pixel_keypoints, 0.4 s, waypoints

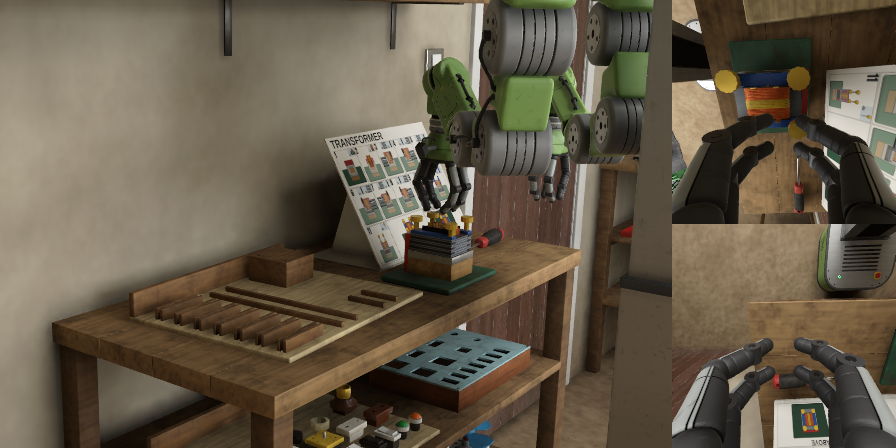R 480 -67 2136, -2 97 22, -59 17 -79, 22, tips 18 -19 147, 18 19 147, -18 19 147, -18 -19 146. L 214 -39 1939, -2 97 22, -76 -16 63, 23, tips 19 20 146, 18 -20 146, -18 -19 147, -18 19 147. Base. Camera 536, 2 -97 -22

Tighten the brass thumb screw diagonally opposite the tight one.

R713376500715452501705456499t500499500i500500500m500500500r500500501 L604384500593471491610470508t500499500i500500500m500500500r500500500 B500500500
